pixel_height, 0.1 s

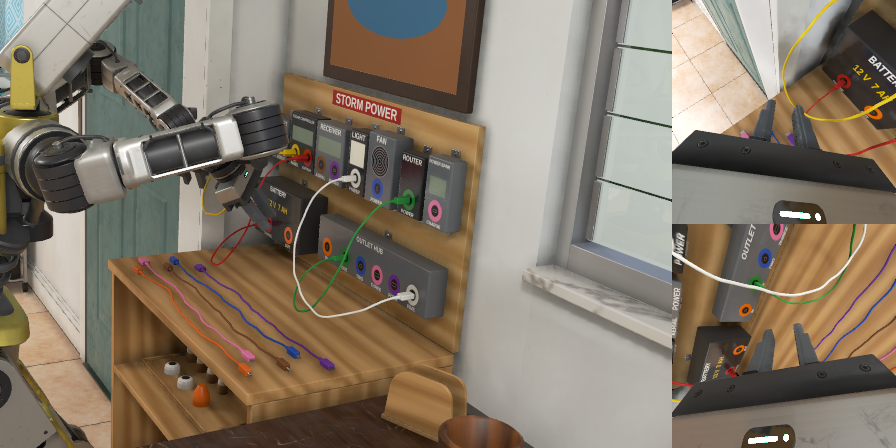R -102 478 1723, 57 78 26, -19 44 -88, 28. L -280 468 1961, 9 72 69, 95 13 -27, 25. Base. Camera 665, 2 27 96, 100 -7 0

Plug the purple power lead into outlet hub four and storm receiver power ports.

R271237162490517503500 L188192172499483497500 B500500500
